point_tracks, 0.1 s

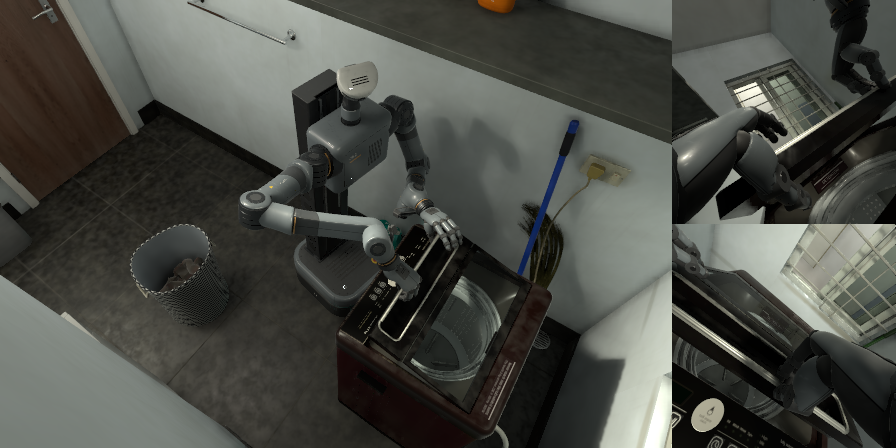R 210 197 1266, 2 57 82, 82 46 -34, 2, tips 15 31 122, 24 49 124, 6 50 124, -13 50 122. L 352 71 1362, 37 93 -3, -21 11 97, 86, tips 20 8 122, 28 -94 125, 6 -94 125, -17 -94 121. Base. Camera 2237, -1 -56 -83
0: (409.1, 268.7, 1.168)
1: (401.0, 286.0, 1.270)
2: (407.3, 289.6, 1.263)
3: (0.015, 0.031, 0.122)
4: (0.024, 0.049, 0.124)
5: (0.006, 0.050, 0.124)
6: (-0.013, 0.050, 0.122)
10: (429.0, 210.6, 1.365)
11: (435.5, 245.6, 1.413)
12: (450.4, 243.8, 1.311)
13: (0.020, 0.008, 0.122)
14: (0.028, -0.094, 0.125)
15: (0.006, -0.094, 0.125)
16: (-0.017, -0.094, 0.121)
base: (0.000, 0.000, 0.000)

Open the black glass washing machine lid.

0: (409.4, 270.4, 1.168)
1: (401.7, 287.6, 1.270)
2: (407.5, 291.0, 1.263)
3: (0.024, 0.074, 0.099)
4: (0.022, 0.021, 0.107)
5: (0.006, 0.036, 0.115)
6: (-0.012, 0.039, 0.116)
10: (431.0, 210.4, 1.357)
11: (438.6, 245.5, 1.398)
12: (451.4, 243.9, 1.310)
13: (0.015, -0.003, 0.123)
14: (0.028, -0.093, 0.125)
16: (-0.017, -0.095, 0.121)
